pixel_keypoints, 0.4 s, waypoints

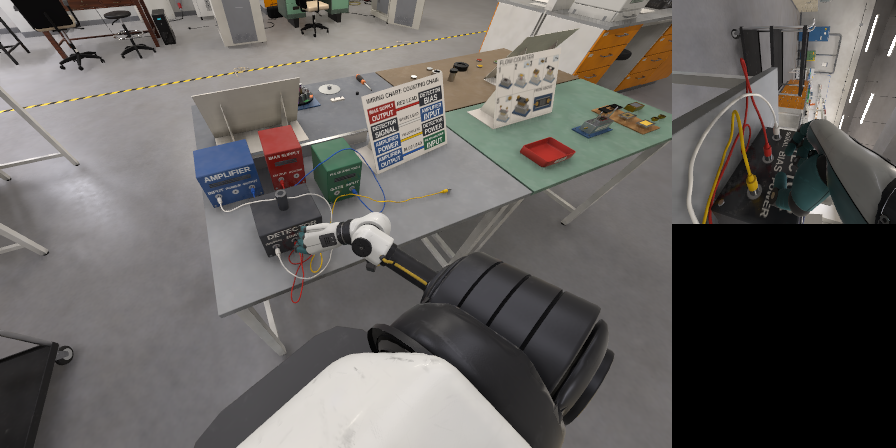R -83 42 710, -47 -13 87, -84 39 -39, 14, tips 17 26 107, 17 67 108, 6 43 73, -10 41 63, -22 40 58. Base. Head -38 52. Camera 1536, 0 -61 -79

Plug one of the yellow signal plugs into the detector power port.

R474548503458523487449534488t500500500i500500500m500500500r500499502l501500500 B500500500 E504500
